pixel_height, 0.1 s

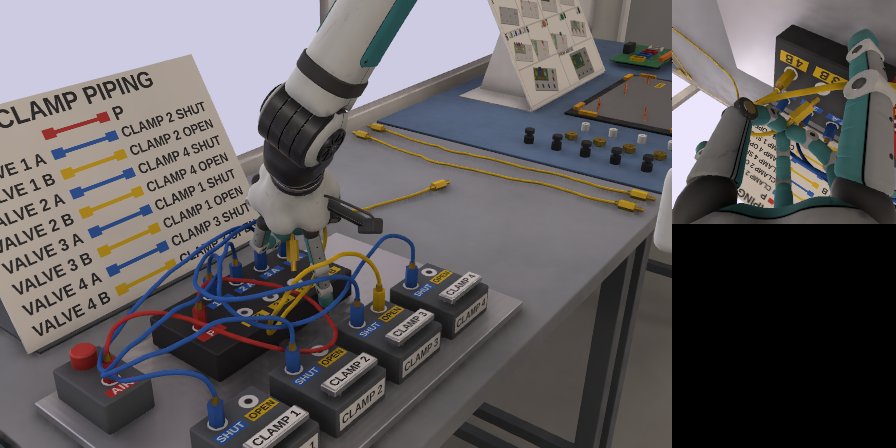R -64 447 872, -11 79 61, -98 0 -18, 3, tips 0 -9 134, 98 -32 140, 5 8 133, -7 7 133, -105 -34 136. Base. Camera 558, 0 45 89, 100 1 0

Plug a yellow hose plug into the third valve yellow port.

R291233108500500500497t500504497i500500499m498497498r504497497l500500500 B500500500
